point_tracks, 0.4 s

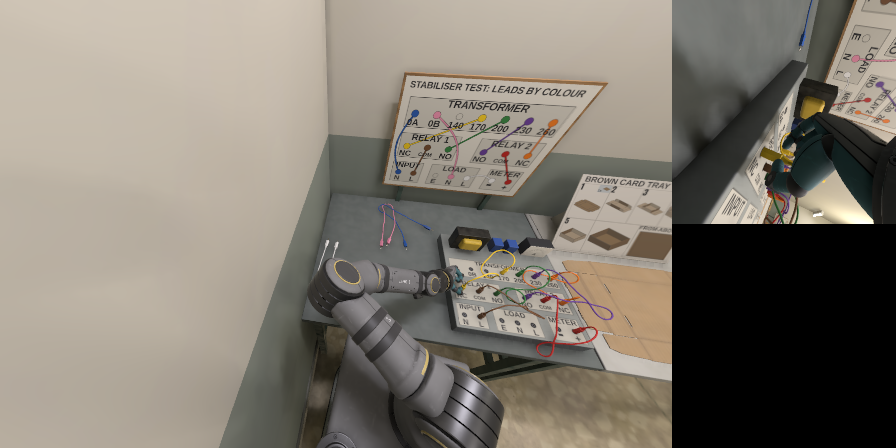R 417 203 737, 76 59 25, 36 -72 60, 10, tips 14 23 90, 15 55 92, 5 37 55. Base. Camera 764, 0 -64 -77
0: (438.0, 264.8, 0.706)
1: (461.6, 288.8, 0.728)
2: (461.8, 280.7, 0.746)
3: (0.014, 0.023, 0.090)
4: (0.015, 0.055, 0.092)
5: (0.005, 0.037, 0.055)
base: (0.000, 0.000, 0.000)

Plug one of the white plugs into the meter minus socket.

0: (424.1, 245.8, 0.654)
1: (448.0, 267.5, 0.694)
2: (446.1, 258.3, 0.715)
3: (0.014, 0.021, 0.091)
4: (0.014, 0.057, 0.092)
5: (0.005, 0.037, 0.061)
